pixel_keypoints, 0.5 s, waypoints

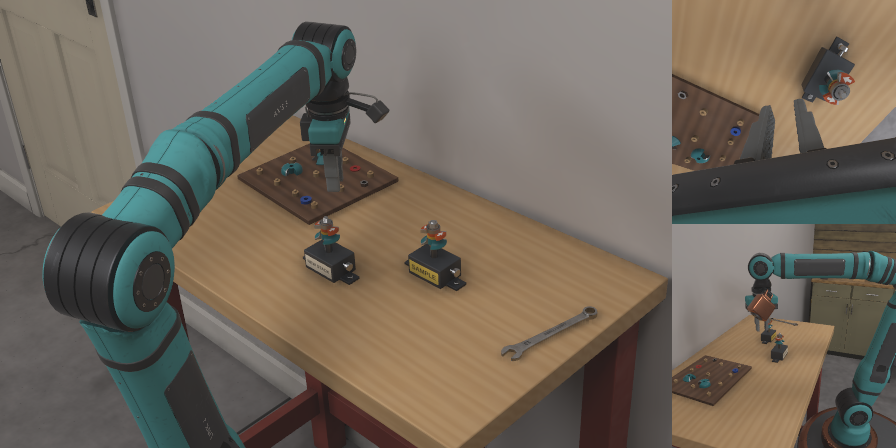R -2 -73 1644, 8 84 54, -16 54 -82, 23. Camera 957, -8 -84 -54

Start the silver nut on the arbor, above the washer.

R516308588515392584527406587
